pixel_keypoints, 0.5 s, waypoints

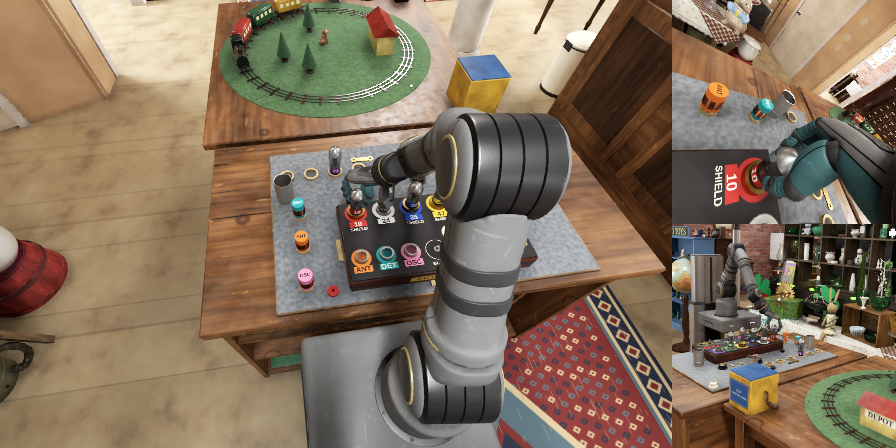R 48 -57 769, -3 57 82, -80 -50 32, 26, tips 13 19 104, 18 58 105, 3 57 105. Base. Head -9 56. Camera 726, 0 -56 -83

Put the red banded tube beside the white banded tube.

R524407500528470498510454501t500498500i500502500m500502500 B500500500
